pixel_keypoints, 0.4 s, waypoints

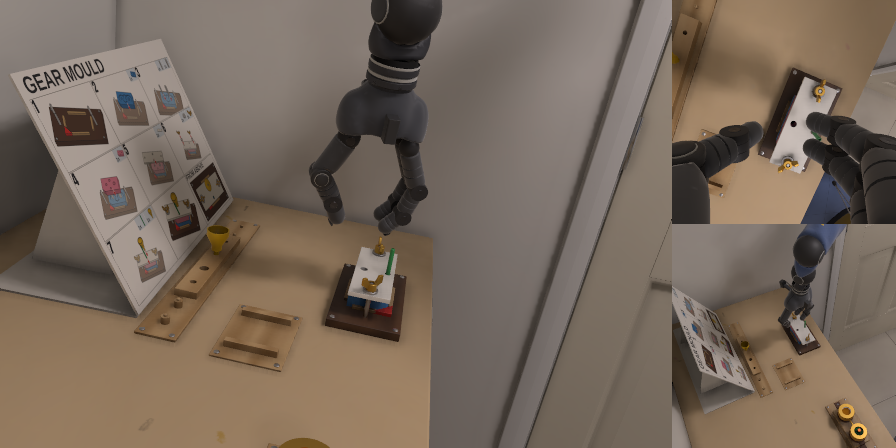R 34 -16 824, -17 84 52, 98 6 21, 42, tips 0 -33 177, 15 32 178, -15 32 178. Base. Camera 1243, 16 -91 -38

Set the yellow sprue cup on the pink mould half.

R472370513425472521461465544t500500500i500500500m500500500 B500500500
